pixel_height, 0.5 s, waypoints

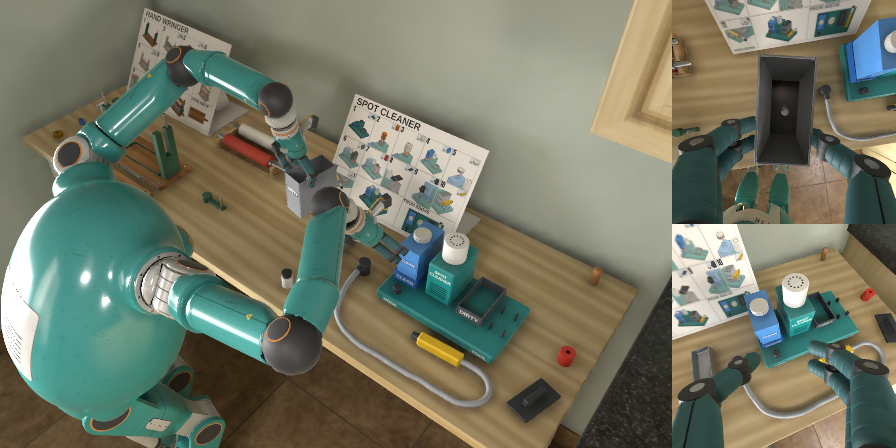R 116 968 958, 54 77 34, 53 0 -85, 51, tips 0 -35 145, 12 34 146, -12 34 146. L -78 935 1150, 19 97 16, 63 1 -78, 52, tips 0 34 145, 12 -35 146, -12 -35 146. Base. Camera 1219, 0 69 72, 100 0 0

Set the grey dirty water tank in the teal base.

R388242251500500500501t500500500i500500500m500500500 L301174284500499500485t500472490i500524494m500524494 B499478505
